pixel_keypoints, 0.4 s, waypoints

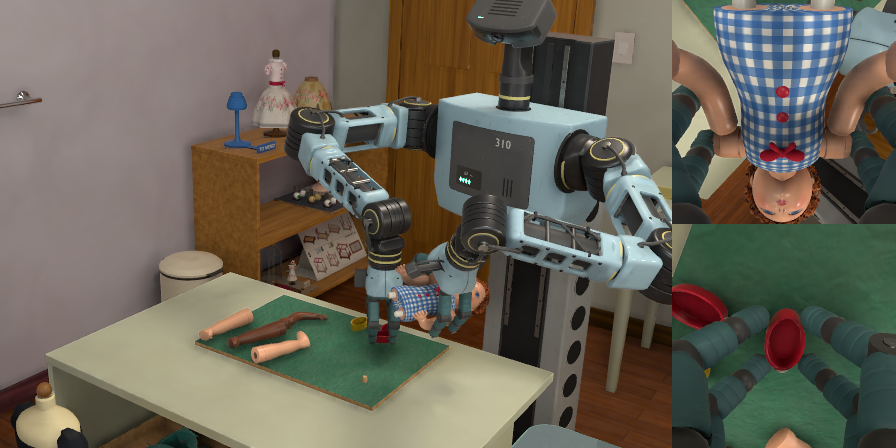R 84 199 1560, -2 94 33, 1 33 -94, 19, tips 20 -17 130, 19 18 131, -19 18 130, -19 -17 131. L 161 125 1415, -25 56 79, -30 -82 49, 95, tips 19 55 131, 19 -57 131, -19 -54 131, -19 53 131. Base. Camera 733, 2 -95 -32

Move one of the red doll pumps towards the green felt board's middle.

R537538508540618513532637505t499491501i500508501m500508500r500492501 L613551510585582506608653506t500465499i500555493m500553492r500447491 B500500500
